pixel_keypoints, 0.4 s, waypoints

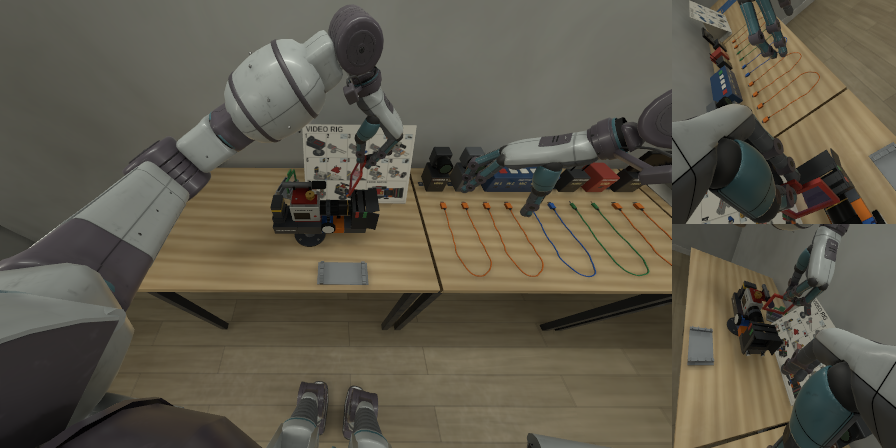R 366 -64 509, 0 57 82, -79 -51 35, 110, tips 21 -8 153, 34 122 156, 9 123 155. L 81 -172 586, -28 50 82, -96 -13 -25, 1, tips 21 -44 153, 35 -63 155, 9 -67 154. Base. Head 8 54. Camera 718, 0 -59 -81

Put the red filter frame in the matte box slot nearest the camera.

R697391500t501499500i500505498m499500500 L557366537533420533537421529t502488496i497508497m500505498 B500500500
